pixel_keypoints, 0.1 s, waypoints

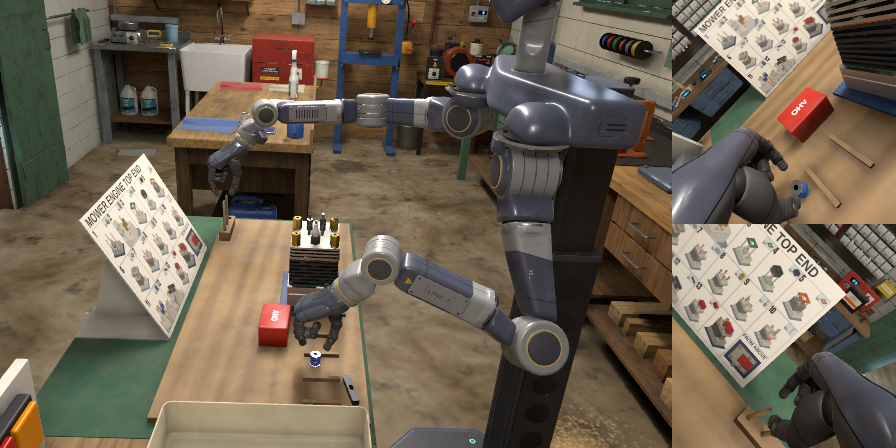R -301 -89 1550, -5 91 40, -96 7 -28, 12, tips 15 28 124, 15 66 126, 6 43 74, -10 41 66, -21 39 60. L -39 226 1102, -5 91 41, 97 15 -20, 19, tips 14 -24 124, 15 -72 125, 6 -44 74, -10 -40 66, -21 -39 60. Base. Camera 722, 6 -91 -41

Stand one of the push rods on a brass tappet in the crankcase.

R386387502395450503380451501t500500500i500501500m500500500r500500500l500500500 L482594500490678499468671500t500500500i500500500m500500500r500500500l500500500 B500500500
